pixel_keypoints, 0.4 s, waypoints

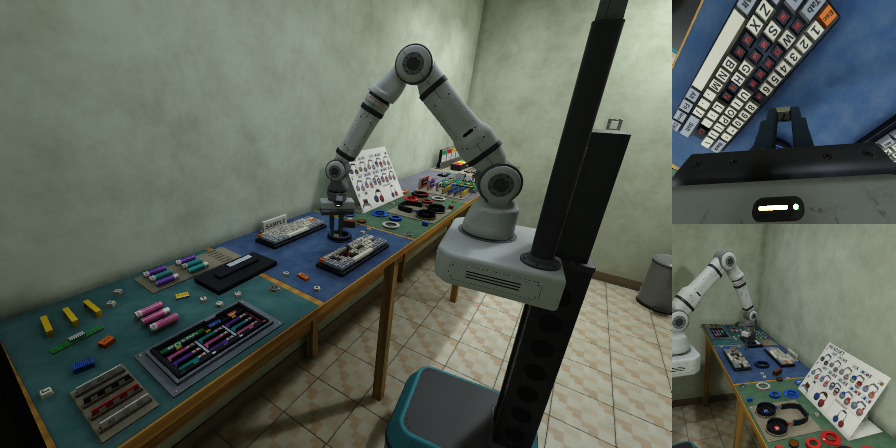R 0 30 1161, -3 93 36, -99 3 -15, 17. Base. Camera 523, 3 -93 -36

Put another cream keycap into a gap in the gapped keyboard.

R510471504511518509506522498
